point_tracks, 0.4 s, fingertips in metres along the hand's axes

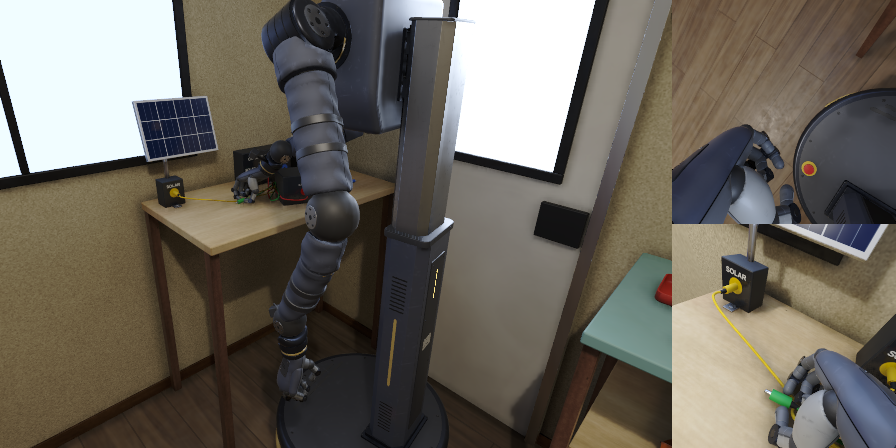R -312 -69 1428, -23 97 12, -82 -26 50, 6, tips 17 32 106, 18 62 108, 6 43 74, -10 40 66, -21 39 59. L -63 398 1045, 58 59 56, 65 -75 12, 10, tips 17 -29 106, 17 -65 108, 6 -43 74, -10 -40 66, -21 -39 60. Base. Camera 1319, 3 -92 -40
0: (248.7, 167.0, 1.413)
1: (244.2, 203.2, 1.421)
2: (238.6, 201.4, 1.434)
3 thumb: (0.017, 0.032, 0.106)
4 index: (0.018, 0.062, 0.108)
5 middle: (0.006, 0.043, 0.074)
6 ring: (-0.010, 0.040, 0.066)
7 little: (-0.021, 0.039, 0.059)
10: (277.0, 366.2, 0.978)
11: (313.3, 380.8, 1.047)
12: (305.1, 390.7, 1.044)
13 thumb: (0.017, -0.029, 0.106)
14 index: (0.017, -0.065, 0.108)
15 middle: (0.006, -0.043, 0.074)
16 ring: (-0.010, -0.040, 0.066)
17 little: (-0.021, -0.039, 0.060)
base: (0.000, 0.000, 0.000)

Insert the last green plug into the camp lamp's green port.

0: (248.3, 168.5, 1.415)
1: (243.6, 204.6, 1.423)
2: (238.6, 203.0, 1.435)
3 thumb: (0.017, 0.030, 0.107)
4 index: (0.018, 0.057, 0.108)
10: (276.9, 366.2, 0.978)
11: (313.2, 380.8, 1.047)
12: (305.1, 390.7, 1.044)
15 middle: (0.006, -0.043, 0.075)
